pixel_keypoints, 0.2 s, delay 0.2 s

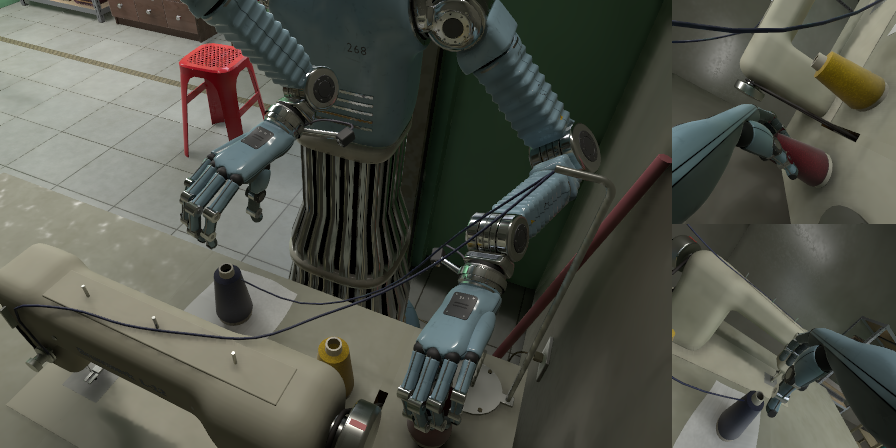R -154 0 740, -18 82 54, -59 35 -73, 83, tips 16 40 127, 25 139 128, 6 139 127, -11 140 123, -28 143 106. L 135 238 658, 11 94 33, 64 -32 70, 47, tips 16 -58 128, 24 -122 128, 6 -121 128, -11 -116 122, -28 -120 106. Camera 701, 1 -73 -68

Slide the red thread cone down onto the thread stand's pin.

R404391500423481502370517498t500498500i500500500m500501500r500500500l500499500 L622578441634689439614721452t501493500i499507500m500504500r500500500l500500500
